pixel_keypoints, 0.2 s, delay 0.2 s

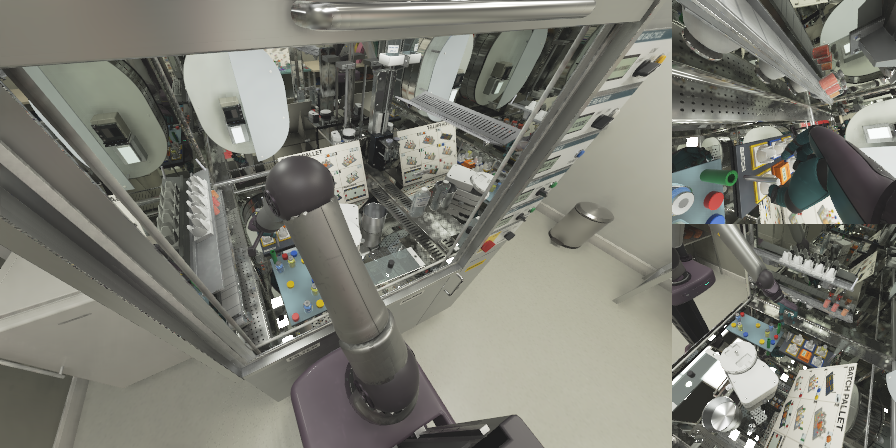R -264 38 867, 18 34 92, -91 -30 29, 25, tips 15 19 125, 15 75 125, 6 44 74, -10 41 66, -21 39 60. Base. Camera 784, 0 -70 -72

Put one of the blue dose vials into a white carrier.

R424533446446550450434541455t500500500i500500500m500500501r500500500l500500500 B500500500
